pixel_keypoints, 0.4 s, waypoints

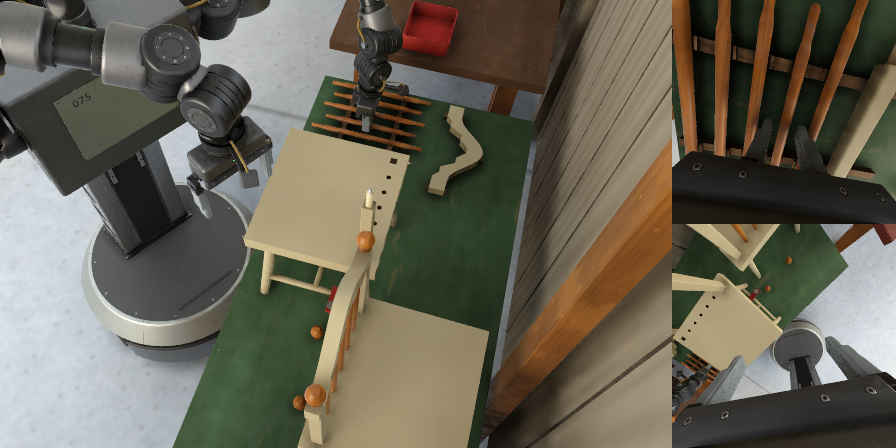R -160 -57 1011, -1 51 86, -75 57 -34, 110. L 88 -282 1729, -1 51 86, -28 82 -49, 32. Base. Camera 1375, 1 -51 -86

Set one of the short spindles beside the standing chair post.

R390377500 L532308509528363509533342508
